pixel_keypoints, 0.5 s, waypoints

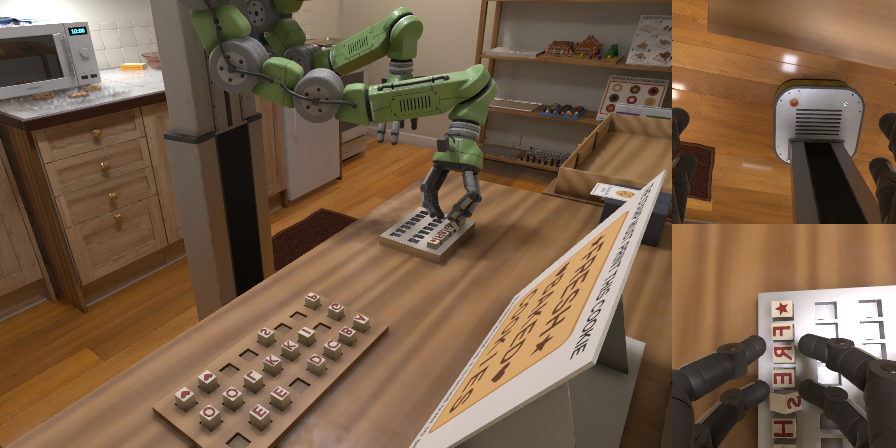R 218 -20 943, -21 98 3, -79 -19 58, 21, tips 18 -20 146, 18 18 146, -18 18 146, -18 -19 146. L 164 -244 1253, 2 89 46, -46 41 -78, 126, tips 18 74 147, 18 -74 147, -18 -74 147, -18 74 147. Base. Camera 486, -2 -89 -46

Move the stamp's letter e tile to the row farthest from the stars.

R626399488620491492598482494t500499500i500502501m500503501r500499500 L563292500550372500570351500 B500500500
